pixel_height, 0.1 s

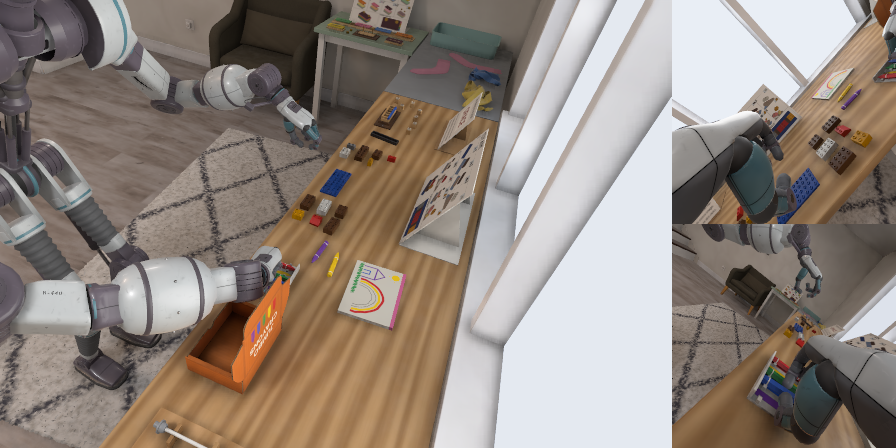R -79 906 783, 13 96 24, 27 -27 93, 0, tips 24 43 133, 27 72 135, 9 56 79. L -8 751 1235, 32 95 4, -80 25 55, 13, tips 24 -35 133, 26 -82 135, 9 -55 93. Base. Camera 916, 8 66 75, 99 -12 0

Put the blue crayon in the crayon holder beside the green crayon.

R269279009500500500502t500499500i500502500m500500500 L307147165500500500501t500501500i499500500m500500500 B500500500
